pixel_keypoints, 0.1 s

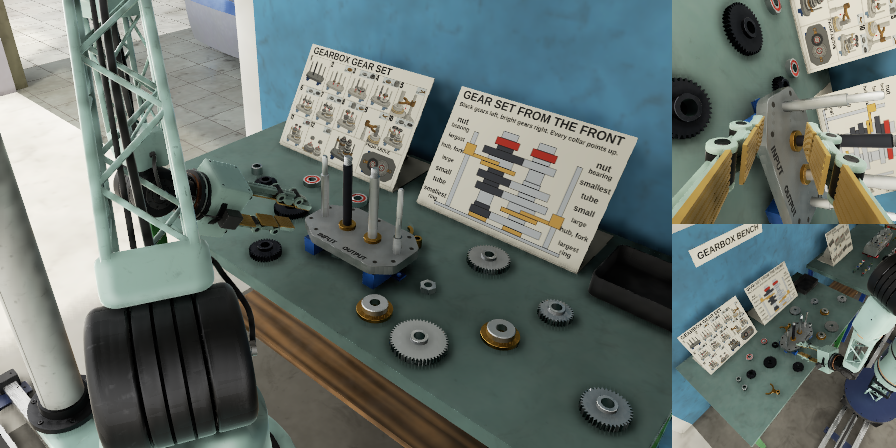R -95 -23 1268, 65 11 75, 59 -70 -41, 50. Camera 798, 0 -83 -55

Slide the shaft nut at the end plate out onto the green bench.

R413505482456527475469487472
